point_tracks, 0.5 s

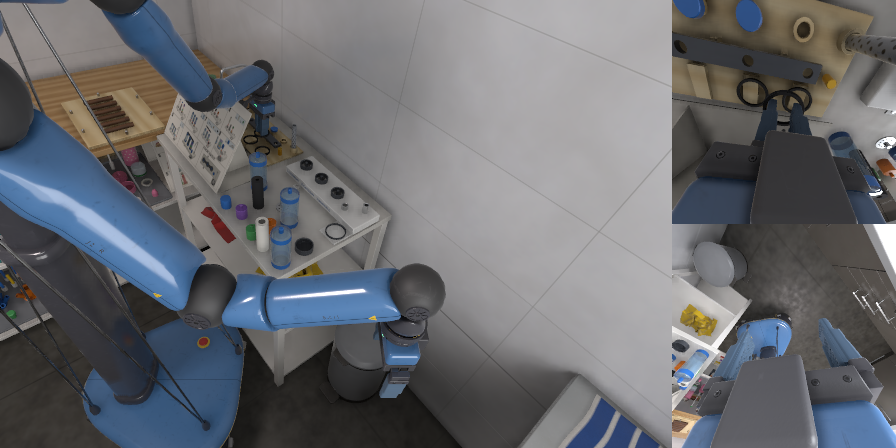R 87 245 694, -10 69 72, 4 73 -69, 94. L -276 -350 1459, -14 70 70, 63 61 -49, 21. Base. Camera 931, 11 -69 -72
0: (399.3, 327.8, 0.608)
1: (380.4, 331.8, 0.734)
2: (388.5, 394.2, 0.655)
10: (261.0, 99.4, 1.375)
11: (263.9, 131.8, 1.449)
12: (257.9, 126.4, 1.469)
base: (0.000, 0.000, 0.000)

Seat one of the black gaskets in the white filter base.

0: (400.6, 330.1, 0.608)
1: (381.3, 333.6, 0.734)
2: (389.6, 396.3, 0.655)
10: (261.5, 99.5, 1.373)
11: (264.4, 132.0, 1.446)
12: (258.2, 126.4, 1.467)
base: (0.001, -0.001, -0.001)
